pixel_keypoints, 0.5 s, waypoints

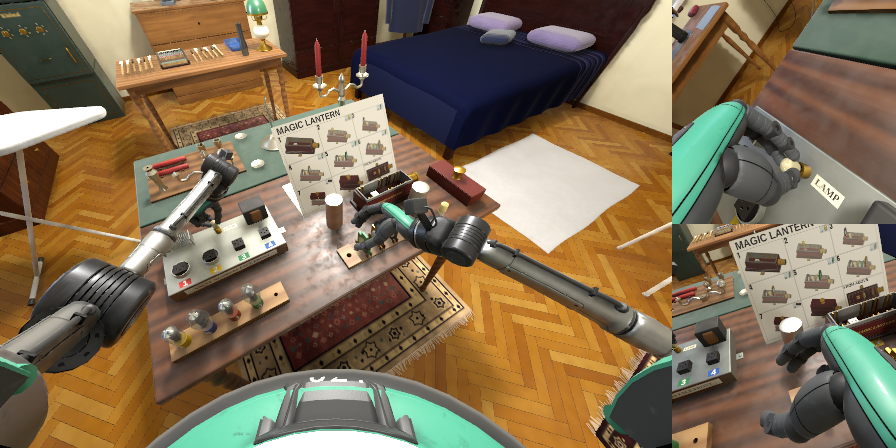R 51 21 541, -73 42 53, 2 -77 64, 52, tips 15 13 124, 24 80 125, 6 80 125, -10 40 66, -21 39 60. L -366 -8 720, 3 62 78, 100 -6 2, 6, tips 15 -33 124, 24 -53 125, 6 -57 125, -10 -43 56, -22 -42 51. Base. Head 0 50. Camera 642, -2 -63 -78

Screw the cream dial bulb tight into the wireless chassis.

R569476499523534496521492503t500500500i500500500r500500500l500500499 L357451503379496498374494505t500487496i499503499m500508496r500500500l500500500 B500500500
